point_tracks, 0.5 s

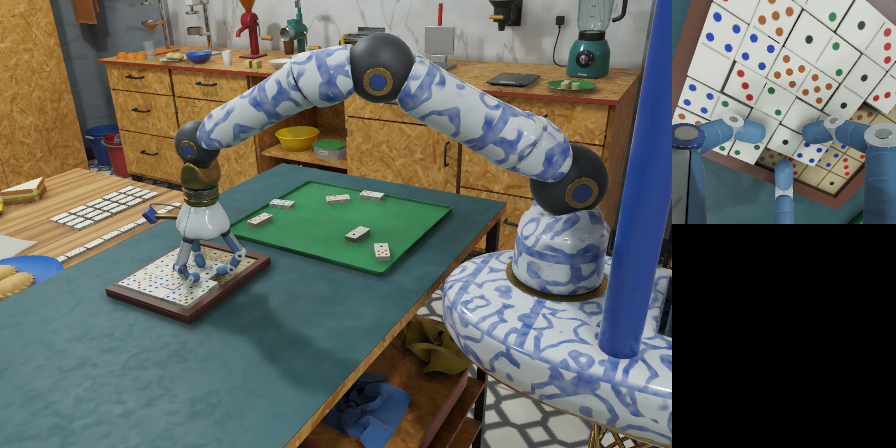R -237 91 1067, -5 88 46, 50 -38 78, 38, tips 0 -27 133, 23 14 132, -23 14 132. Base. Camera 546, -5 -91 -42
0: (201.5, 214.3, 1.011)
1: (194.1, 280.1, 1.044)
2: (215.4, 265.9, 1.089)
3: (0.000, -0.027, 0.133)
4: (0.023, 0.014, 0.132)
5: (-0.023, 0.014, 0.132)
base: (0.000, 0.000, 0.000)

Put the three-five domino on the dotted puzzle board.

0: (202.3, 202.9, 1.008)
1: (194.7, 269.4, 1.041)
2: (216.5, 255.6, 1.086)
3: (0.000, -0.027, 0.132)
4: (0.024, 0.014, 0.132)
5: (-0.024, 0.014, 0.132)
